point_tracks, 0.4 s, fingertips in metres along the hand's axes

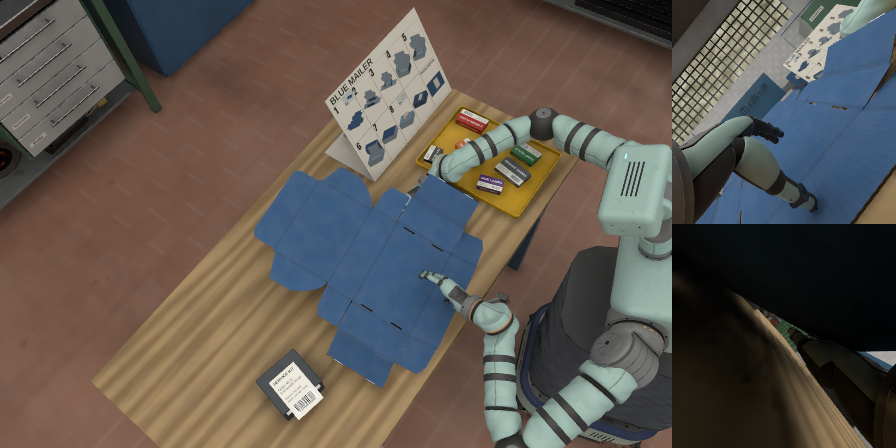R 179 -11 1628, -38 67 64, -76 17 -63, 25, tips 47 87 62, 22 121 81, 3 129 86. L 259 165 1465, -34 9 94, 67 72 18, 81, tips 12 6 104, 18 -89 104, 3 -90 106. Base. Camera 1423, -10 -48 -87
0: (417.1, 189.3, 1.552)
1: (402.8, 217.7, 1.642)
2: (392.0, 220.3, 1.614)
3 thumb: (0.047, 0.087, 0.062)
4 index: (0.022, 0.121, 0.081)
5 middle: (0.003, 0.129, 0.086)
10: (461.0, 287.9, 1.353)
11: (447.8, 300.6, 1.474)
12: (422.8, 273.3, 1.456)
13 thumb: (0.012, 0.006, 0.104)
14 index: (0.018, -0.089, 0.104)
15 middle: (0.003, -0.090, 0.106)
base: (0.000, 0.000, 0.000)

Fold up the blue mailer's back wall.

0: (417.8, 184.4, 1.535)
1: (396.1, 209.7, 1.625)
2: (387.5, 213.2, 1.591)
5 middle: (0.004, 0.129, 0.086)
10: (459.9, 288.9, 1.360)
11: (446.7, 301.3, 1.481)
12: (422.0, 274.3, 1.463)
13 thumb: (0.013, 0.013, 0.102)
15 middle: (0.003, -0.090, 0.105)
